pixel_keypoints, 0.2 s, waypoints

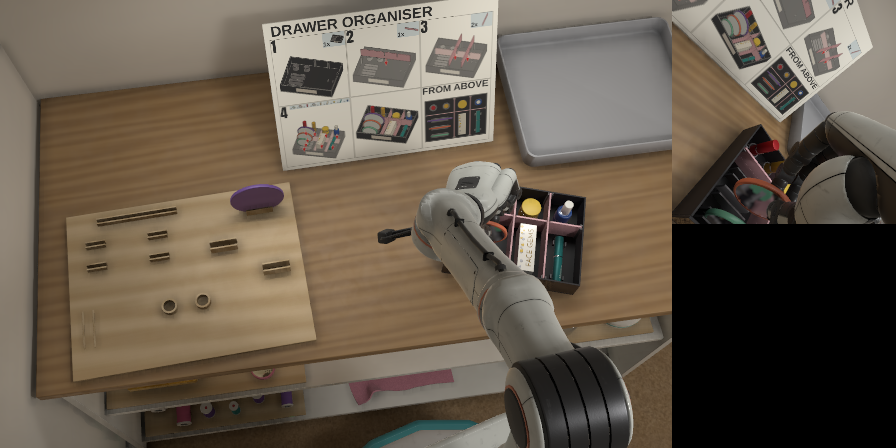R 258 -1 1397, 41 45 80, 15 -89 43, 3, tips 21 55 176, 30 79 177, 6 79 175, -14 57 94, -30 56 85. Base. Camera 1391, -1 -41 -91

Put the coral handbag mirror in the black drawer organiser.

R627450504645506504645493503t500507498i500496499m500497499r500500500l500500500 B500500500
